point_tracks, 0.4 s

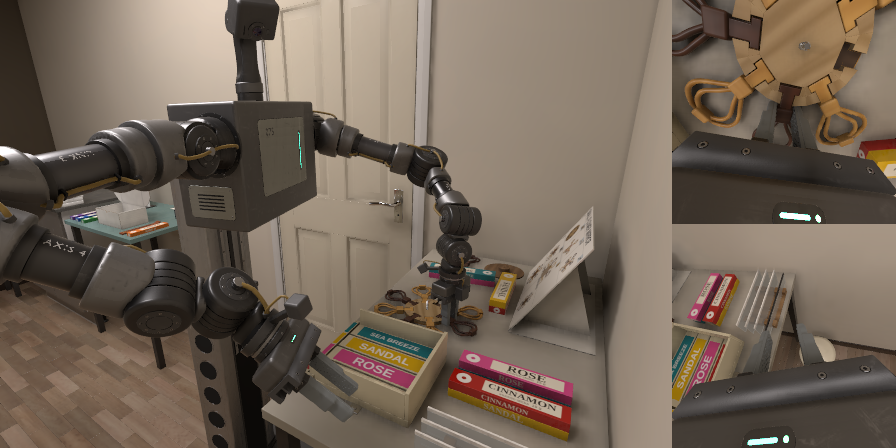R 12 236 498, 78 63 4, -19 30 -93, 36. L 314 263 1018, 4 95 30, 79 -21 57, 21. Base. Camera 1423, -4 -95 -30
0: (274.5, 342.4, 0.493)
1: (347.2, 382.2, 0.524)
2: (340.3, 412.7, 0.472)
10: (450.7, 278.6, 0.982)
11: (452.8, 315.3, 1.030)
12: (443.6, 320.6, 1.006)
base: (0.000, 0.000, 0.000)

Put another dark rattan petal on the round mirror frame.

0: (274.5, 342.3, 0.493)
1: (347.2, 382.1, 0.524)
2: (340.3, 412.6, 0.472)
10: (450.2, 279.5, 0.983)
11: (451.6, 316.5, 1.029)
12: (444.0, 321.0, 1.009)
